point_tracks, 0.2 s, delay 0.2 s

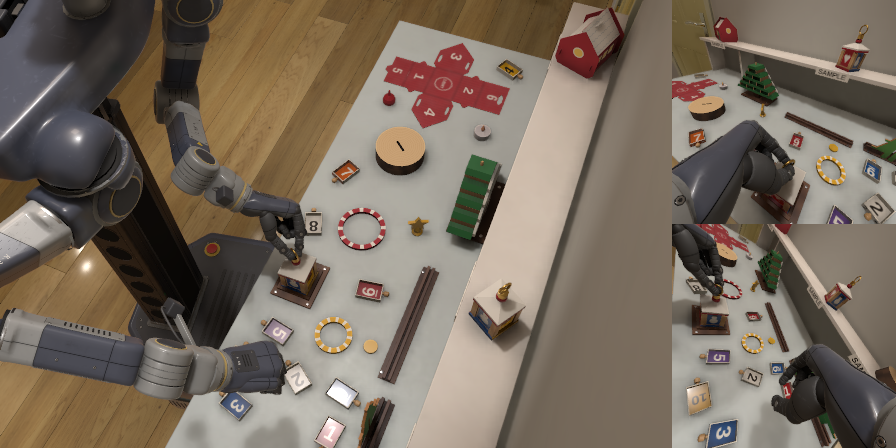R -121 249 1089, 5 51 86, 93 -34 15, 8, tips 15 30 124, 16 62 125, 6 44 74, -10 40 66, -21 39 60. L -78 52 1246, 31 90 32, -91 38 -18, 0, tips 16 -39 124, 17 -52 125, 7 -44 68, -9 -40 61, -20 -39 55. Base. Camera 1208, -4 -51 -86
0: (249.9, 348.9, 0.986)
1: (253.2, 377.3, 1.087)
2: (269.2, 371.0, 1.091)
3: (0.015, 0.030, 0.124)
4: (0.016, 0.062, 0.125)
5: (0.006, 0.044, 0.074)
6: (-0.010, 0.040, 0.066)
7: (-0.021, 0.039, 0.060)
10: (271.8, 192.7, 1.208)
11: (288.6, 252.8, 1.244)
12: (298.3, 248.7, 1.248)
13: (0.016, -0.039, 0.124)
14: (0.017, -0.052, 0.125)
15: (0.007, -0.044, 0.068)
16: (-0.009, -0.040, 0.061)
17: (-0.020, -0.039, 0.055)
base: (0.000, 0.000, 0.000)

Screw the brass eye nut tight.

0: (250.4, 348.7, 0.986)
1: (253.8, 377.1, 1.087)
2: (269.5, 370.9, 1.092)
4: (0.016, 0.063, 0.125)
5: (0.007, 0.044, 0.074)
10: (289.9, 189.7, 1.209)
11: (288.9, 251.7, 1.245)
12: (299.5, 251.3, 1.245)
13: (0.016, -0.044, 0.122)
14: (0.018, -0.044, 0.122)
15: (0.007, -0.044, 0.064)
16: (-0.009, -0.041, 0.058)
17: (-0.020, -0.040, 0.052)
